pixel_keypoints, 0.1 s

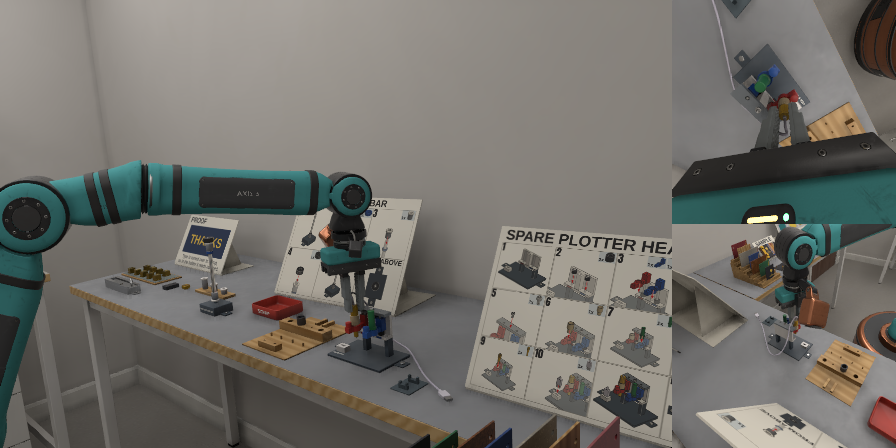R 37 162 1192, 8 98 18, -94 13 -32, 15. Camera 491, -8 -98 -18

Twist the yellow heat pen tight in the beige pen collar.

R513536500524620499511624502
